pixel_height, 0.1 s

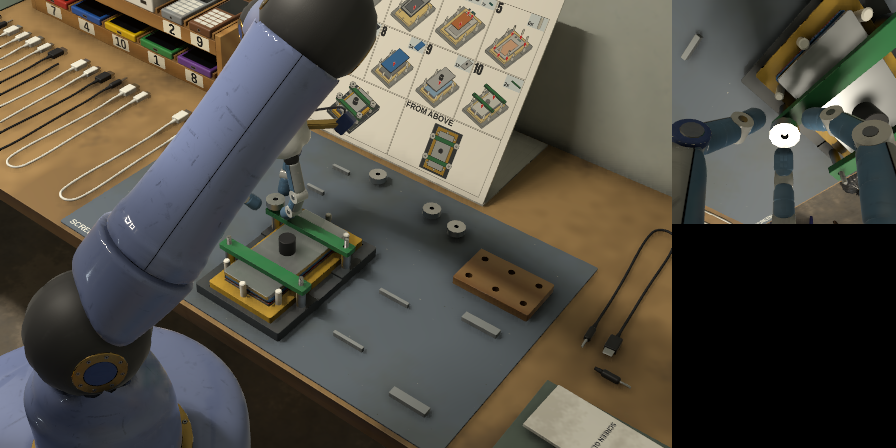R -62 799 982, 0 100 0, -39 0 -92, 36, tips 0 -26 146, 22 13 146, -22 13 146. Base. Camera 865, 1 65 76, 100 -2 0

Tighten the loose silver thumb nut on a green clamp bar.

R275198066500501500499t500500500i500500500m500500500 B500500500
